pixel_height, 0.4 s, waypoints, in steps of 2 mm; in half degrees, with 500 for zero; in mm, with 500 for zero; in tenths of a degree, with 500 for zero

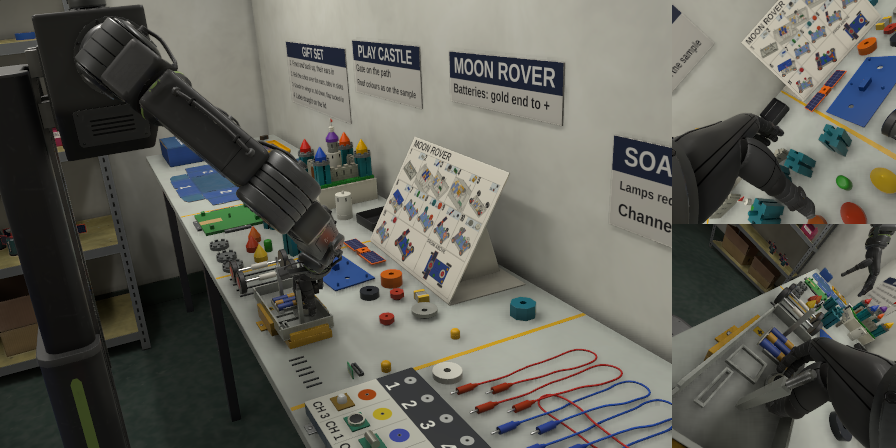R -117 617 1182, 0 100 0, -38 0 93, 32, tips 12 17 105, 20 62 105, 6 62 105, -8 34 55, -18 33 49. L -230 489 1613, 0 100 0, -98 0 -21, 81, tips 13 10 103, 18 -89 104, 3 -90 105, -11 -90 102, -24 -88 86. Base. Camera 1451, -3 35 94, 100 9 0

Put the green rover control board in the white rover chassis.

R302273454500500500499t500500500i500500500m500501500r500500500l500500500 L266190481 B500500500
